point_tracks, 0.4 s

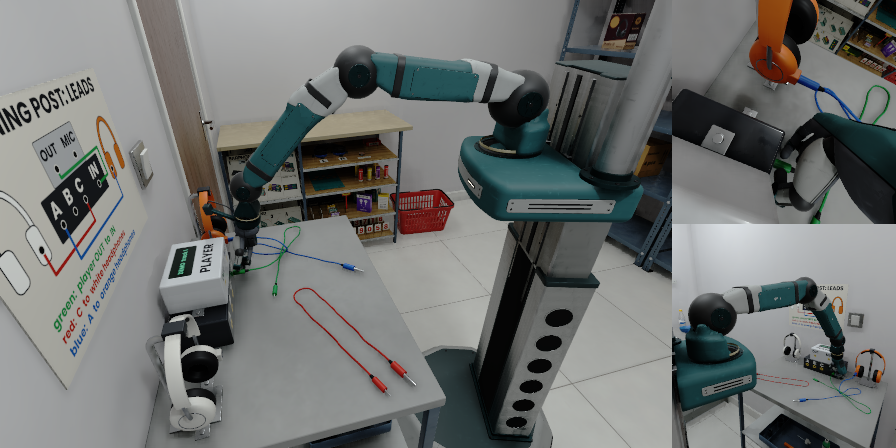R -253 127 906, -13 99 -11, 0 11 99, 9, tips 15 28 107, 18 58 109, 6 44 63. Base. Camera 594, -4 -86 -51
0: (245.6, 226.4, 0.919)
1: (236.9, 271.7, 0.892)
2: (239.9, 271.4, 0.920)
3: (0.015, 0.028, 0.107)
4: (0.018, 0.058, 0.109)
5: (0.006, 0.044, 0.063)
base: (0.000, 0.000, 0.000)

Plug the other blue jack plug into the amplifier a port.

0: (261.1, 209.8, 0.919)
1: (257.9, 255.2, 0.886)
2: (257.8, 254.9, 0.930)
3: (0.016, 0.019, 0.106)
4: (0.016, 0.075, 0.108)
5: (0.006, 0.043, 0.073)
